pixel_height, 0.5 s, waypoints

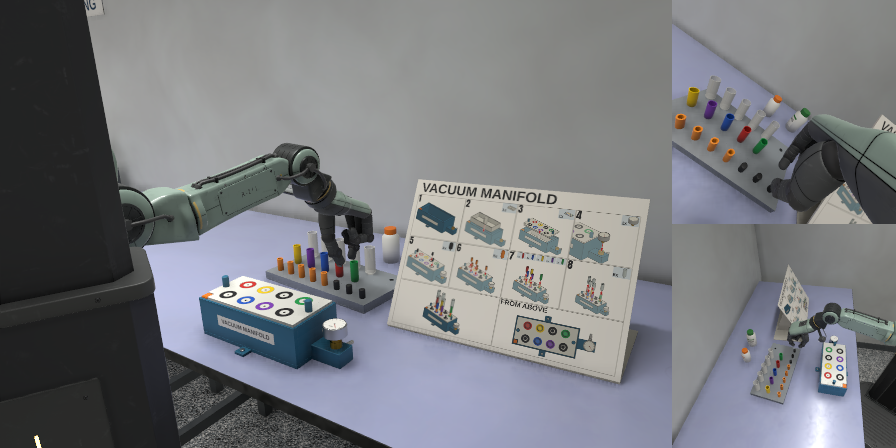R -6 428 1116, 4 100 4, 69 -5 72, 6, tips 20 38 148, 21 74 149, 8 52 88, -13 49 79. Base. Camera 545, -2 31 95, 100 6 0

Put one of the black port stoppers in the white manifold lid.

R347262091501498500507t499495501i499505501m500500501r500500501 B500500500
